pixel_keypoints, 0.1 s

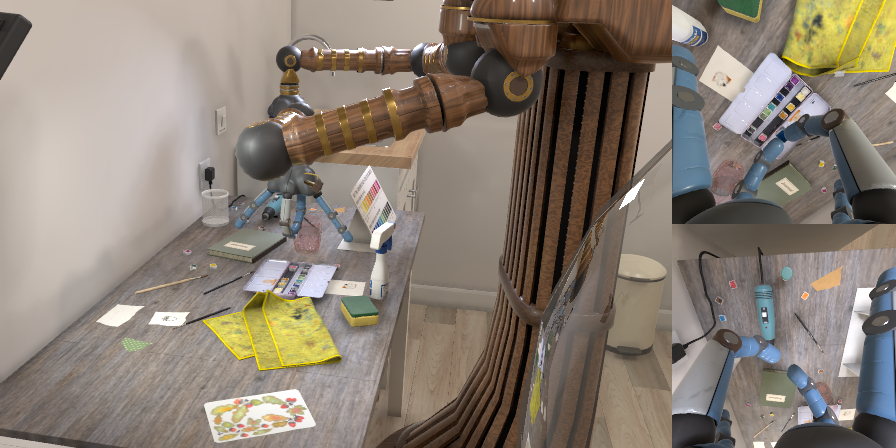R -146 -226 2285, -2 95 32, 51 29 -81, 21, tips 0 -20 163, 144 0 160, 0 20 163, -146 0 157. L -107 27 1792, -7 97 24, -24 22 -95, 9, tips 0 14 163, 141 0 162, 0 -14 164, -138 0 164. Base. Camera 749, 3 -95 -33

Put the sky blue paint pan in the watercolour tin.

R453334500t500500499i504500496m500500500r499500500 L452471490448544491450541486t500498499i500500500m500503498r500500500 B500500500
